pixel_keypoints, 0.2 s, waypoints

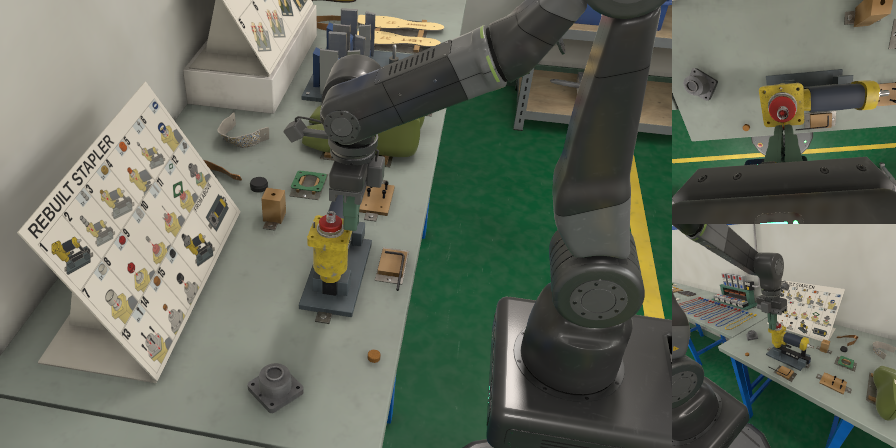R 23 -6 1135, -1 78 62, 20 -61 77, 2. Base. Camera 1673, 1 -78 -62

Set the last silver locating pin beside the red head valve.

R517400503514502504516491501
